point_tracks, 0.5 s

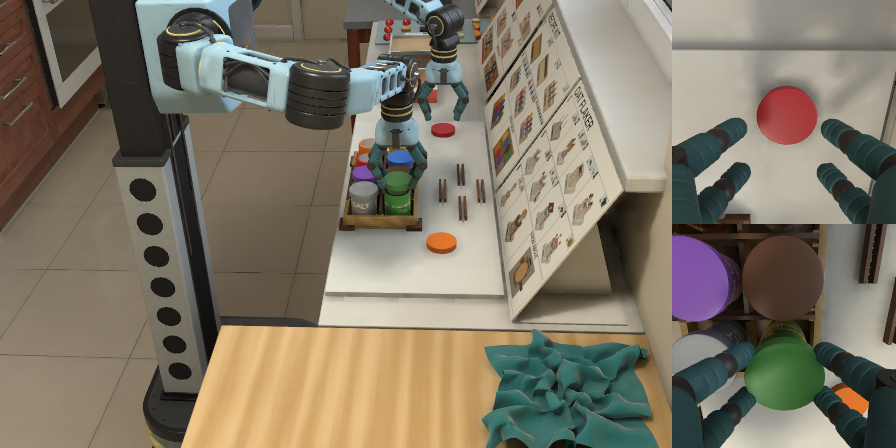R 122 -92 1629, 5 84 54, 99 1 -11, 39, tips 19 -27 131, 19 28 131, -19 29 131, -19 -28 131. L 253 -266 1955, 5 84 53, 99 2 -11, 51, tips 18 34 131, 19 -34 131, -19 -33 131, -19 33 131. Base. Camera 1673, -5 -84 -54
0: (395.9, 121.6, 1.564)
1: (381.7, 176.6, 1.632)
2: (411.7, 176.7, 1.625)
3: (0.019, -0.027, 0.131)
4: (0.019, 0.028, 0.131)
5: (-0.019, 0.029, 0.131)
6: (-0.019, -0.028, 0.131)
10: (442.6, 63.4, 1.891)
11: (456.6, 111.2, 1.951)
12: (426.4, 111.2, 1.959)
13: (0.018, 0.034, 0.131)
14: (0.019, -0.034, 0.131)
15: (-0.019, -0.033, 0.131)
16: (-0.019, 0.033, 0.131)
base: (0.000, 0.000, 0.000)

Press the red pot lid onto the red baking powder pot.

0: (396.0, 121.8, 1.564)
1: (385.4, 176.8, 1.631)
2: (408.1, 176.8, 1.626)
3: (0.019, -0.014, 0.127)
4: (0.019, 0.007, 0.124)
5: (-0.019, 0.008, 0.125)
6: (-0.019, -0.007, 0.124)
10: (443.8, 65.9, 1.905)
11: (457.9, 113.0, 1.965)
12: (428.1, 113.2, 1.973)
16: (-0.019, 0.034, 0.131)
